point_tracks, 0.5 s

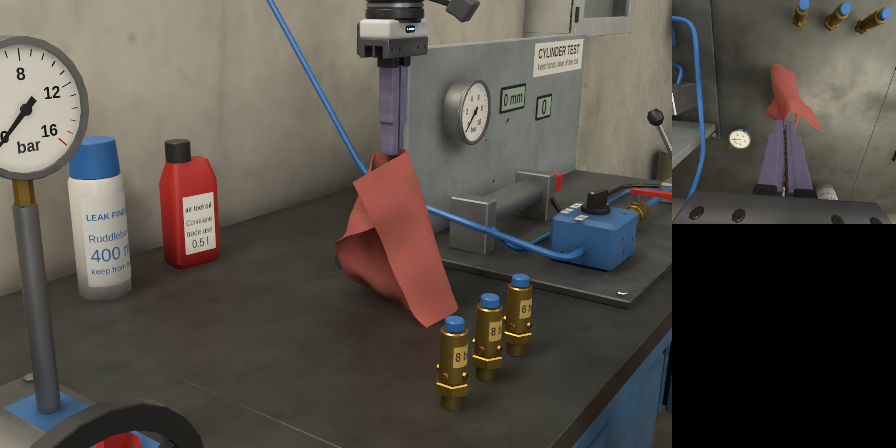R 65 -92 867, 0 96 28, -61 23 -76, 2. Camera 361, 0 -96 -28
0: (393.4, 34.7, 0.833)
1: (396.8, 141.1, 0.876)
2: (386.2, 143.9, 0.859)

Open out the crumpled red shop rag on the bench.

0: (331.2, 49.9, 0.816)
1: (336.6, 157.8, 0.858)
2: (325.7, 160.7, 0.843)
